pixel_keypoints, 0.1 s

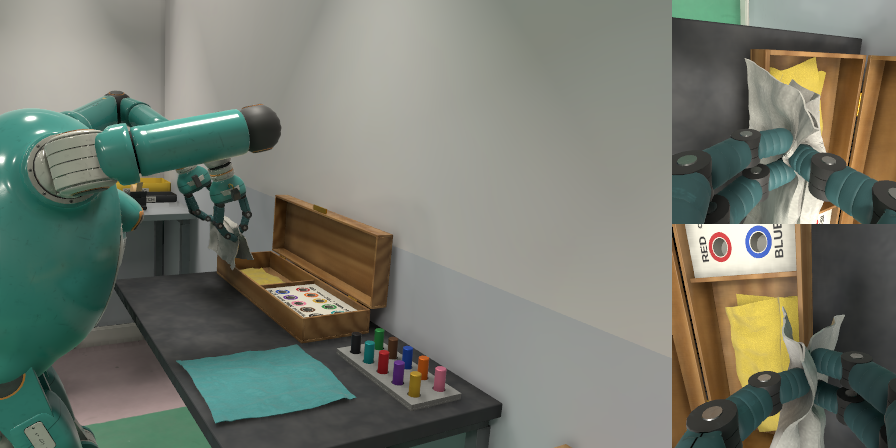R -239 19 1538, 23 90 36, -84 37 -39, 0, tips 0 8 141, 12 24 146, -12 22 146. L -337 -19 1667, 36 85 39, 80 -49 34, 0, tips 0 12 142, 12 -3 142, -12 1 146. Base. Camera 508, 6 -98 -19

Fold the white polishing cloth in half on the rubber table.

R389451500406515500399519500t500512491i500485495m500483494 L355436500377491500371497500t500483491i500508496m500518490 B500500500
